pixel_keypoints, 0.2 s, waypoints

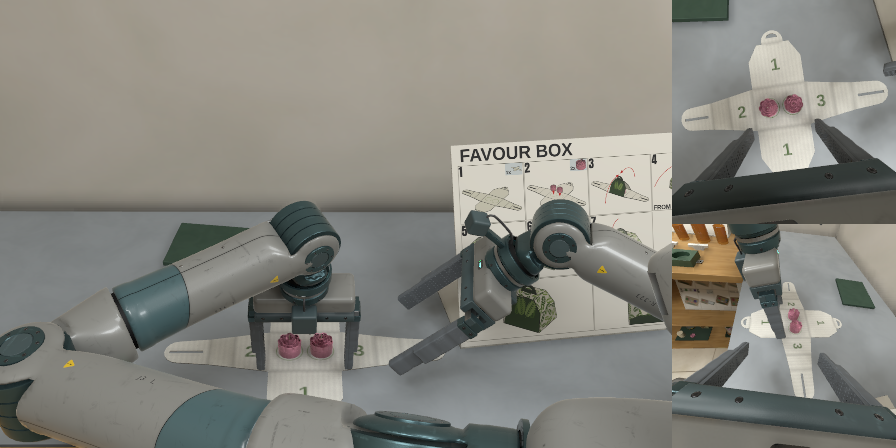R 96 147 1186, -71 52 47, 15 -55 82, 128. L -44 191 1213, -2 67 74, 100 0 3, 112. Camera 862, 2 -83 -55

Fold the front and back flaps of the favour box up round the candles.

R635594500 L468638507514711507423712507
